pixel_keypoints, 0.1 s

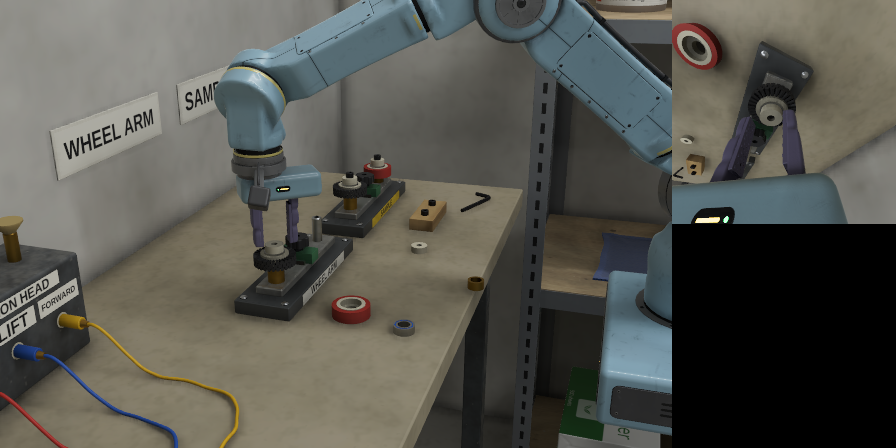R -96 16 1043, 2 93 36, -95 13 -27, 34. Camera 1337, -3 -93 -36

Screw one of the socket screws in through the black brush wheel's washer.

R422370496446498496406506496
